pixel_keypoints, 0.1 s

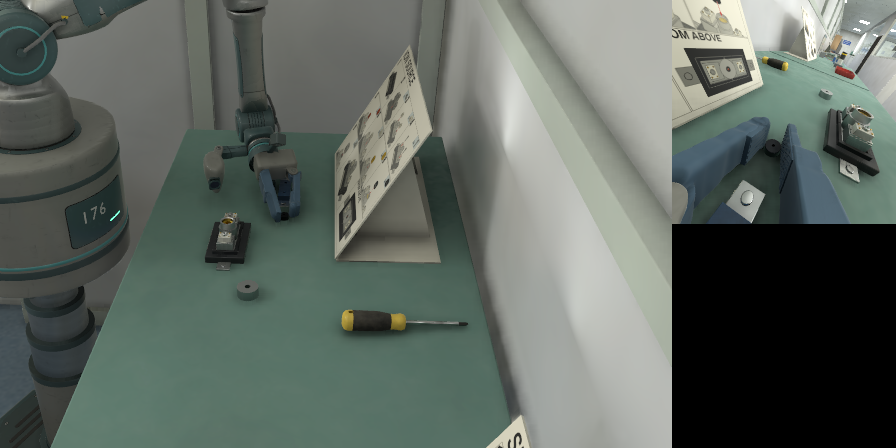R -109 -22 1463, 26 78 -58, -96 12 -26, 19. Camera 1601, 3 -85 -53

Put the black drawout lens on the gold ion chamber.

R430405495451472494435474495
